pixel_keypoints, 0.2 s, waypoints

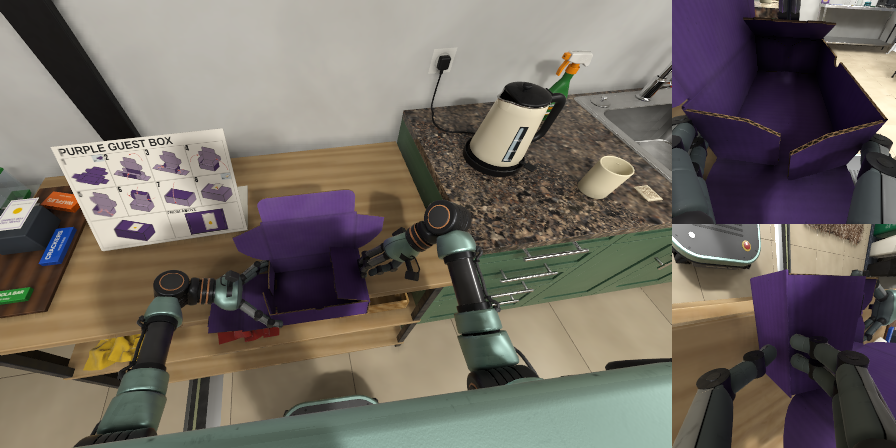R 82 116 712, -60 54 59, -78 -26 -57, 14, tips 0 -16 145, 12 14 146, -12 14 146. L -150 172 728, 91 10 40, 16 80 -58, 126, tips 0 81 141, 12 -83 140, -12 -83 142. Base. Head -7 54. Camera 1532, 0 -59 -81

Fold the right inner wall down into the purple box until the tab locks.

R560538508535574518518570502t500500500i500523506m500522506 L395598501446640501442560501t500481508i500508504m500522509 B500500500
